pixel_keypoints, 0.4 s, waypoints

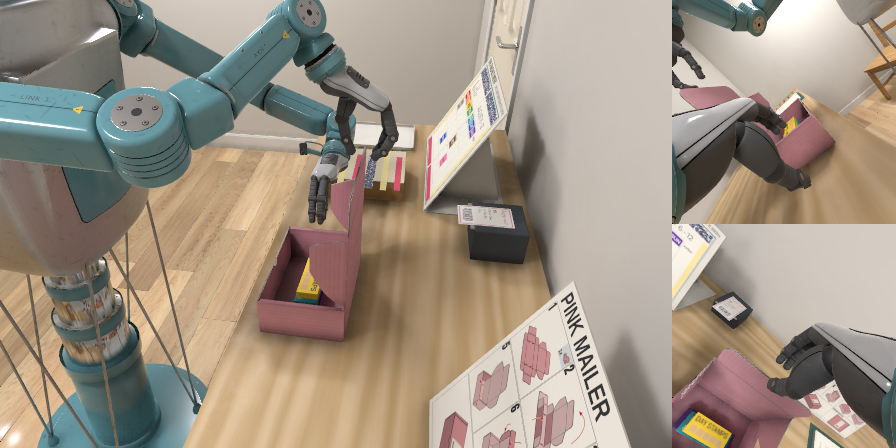R 45 -123 865, -1 83 55, 99 10 -13, 26, tips 15 26 124, 21 67 125, 4 67 125. L -35 -17 1126, -9 99 7, 14 -6 99, 80, tips 15 1 124, 21 -94 125, 4 -94 125. Base. Camera 1489, 1 -83 -56

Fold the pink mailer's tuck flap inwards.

R530298514511401514542406513t500500500i500500500m500500500 L487415510486496513478501508t500500500i500500500m500500500 B500501500
